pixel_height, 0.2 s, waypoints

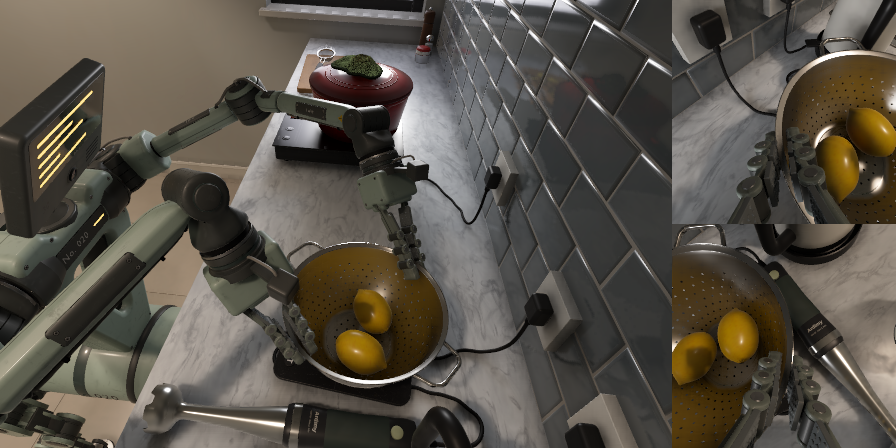R -34 457 250, 40 90 -17, -77 24 -59, 8. L 140 461 392, 34 70 -63, -72 -23 -65, 8. Camera 599, 2 69 73, 100 -3 0

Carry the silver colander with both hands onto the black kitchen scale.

R299344140499501502532 L411266138501499499532
